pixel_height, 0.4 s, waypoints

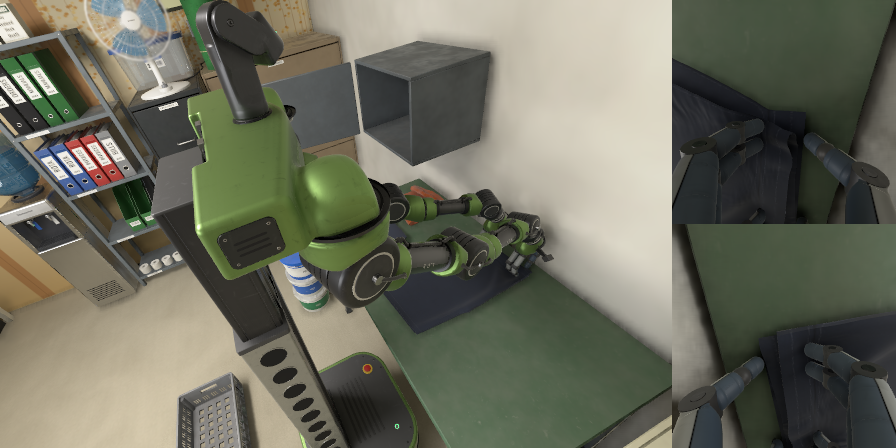R 499 915 735, -8 100 -3, -92 -8 -38, 44, tips 0 -31 145, 12 30 147, -12 30 147. L 439 915 860, -8 100 -3, 92 8 38, 43, tips 0 31 146, 12 -30 146, -12 -30 147. Base. Camera 935, -12 63 77, 98 18 0

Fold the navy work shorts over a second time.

R519268016500500502488t500507500i500494500m500494500 L487246015499500501488t500494500i500506500m500507500 B500500500
